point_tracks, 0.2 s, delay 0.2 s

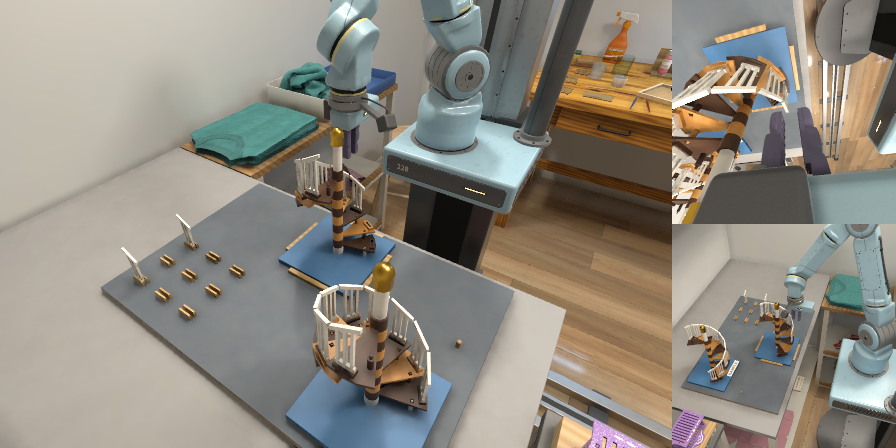R 22 -140 720, 2 77 63, 57 -53 63, 14. Base. Camera 566, -1 -77 -64
0: (347.0, 86.2, 0.644)
1: (341.7, 153.1, 0.709)
2: (351.5, 145.9, 0.731)
base: (0.000, 0.000, 0.000)

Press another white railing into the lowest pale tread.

0: (299.9, 70.7, 0.661)
1: (299.0, 137.4, 0.726)
2: (309.9, 130.7, 0.747)
